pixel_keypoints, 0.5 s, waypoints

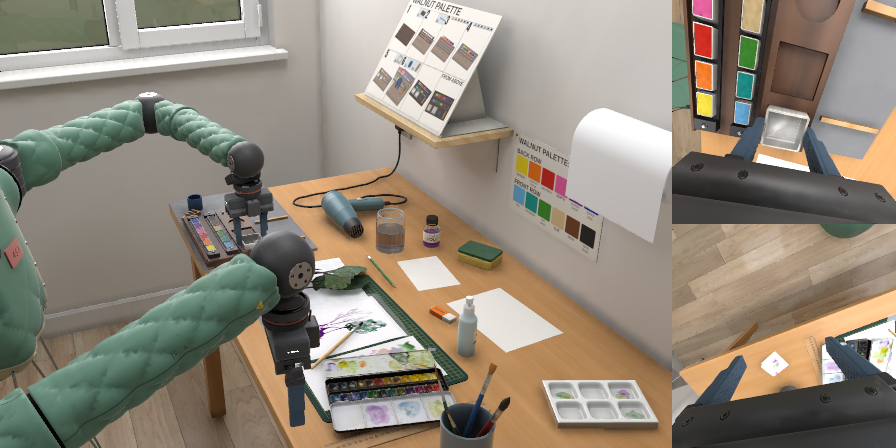R -68 241 1052, 2 90 43, -24 -41 88, 110. L -212 35 1825, 2 91 42, 92 -18 34, 53. Base. Camera 857, -2 -90 -43

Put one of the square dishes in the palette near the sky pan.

R449642500 L412453501432514502398524499 B500500500
